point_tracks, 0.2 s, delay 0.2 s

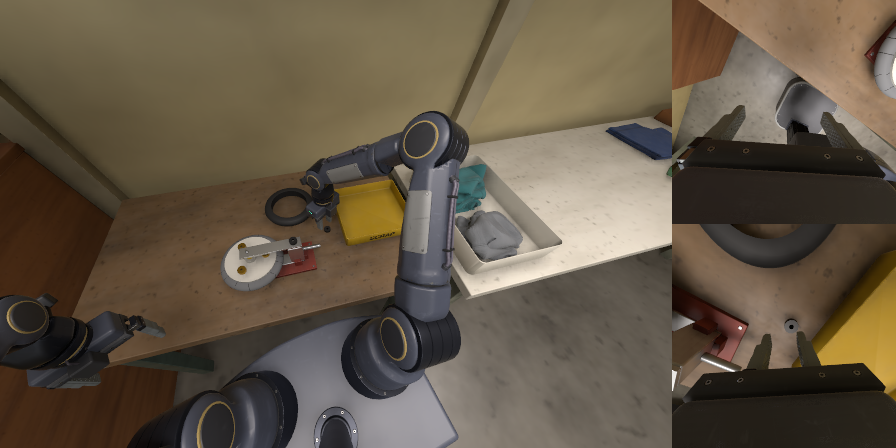R -41 -6 802, 0 59 81, 65 -61 45, 36. L -419 261 450, 0 59 81, 73 -55 41, 110. Base. Camera 1509, 0 -59 -80
0: (322.0, 198.6, 0.705)
1: (318.2, 226.2, 0.789)
2: (328.6, 216.8, 0.814)
10: (69.5, 344.0, 0.353)
11: (160.4, 329.1, 0.476)
12: (88.5, 380.3, 0.423)
base: (0.000, 0.000, 0.000)

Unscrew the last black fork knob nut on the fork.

0: (306.5, 196.6, 0.629)
1: (301.7, 222.0, 0.726)
2: (318.9, 222.2, 0.725)
10: (69.2, 344.1, 0.353)
11: (160.2, 329.2, 0.476)
12: (88.4, 380.4, 0.423)
